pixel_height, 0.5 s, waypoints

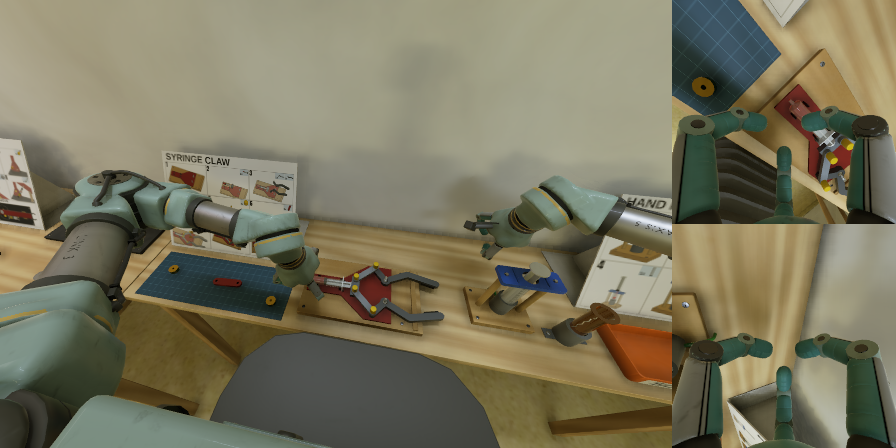R 413 461 400, 16 89 42, 55 -43 71, 29, tips 0 -22 133, 19 11 132, -19 11 133. L -73 508 306, 10 97 22, 37 -24 90, 42, tips 0 29 133, 25 -14 133, -25 -14 133. Base. Camera 581, 0 71 71, 100 0 0

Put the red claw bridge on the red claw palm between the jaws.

R488239120500500500501t500499499i500500500m501500500 L231275066480473507499t500500500i500500500m501500500 B500500500
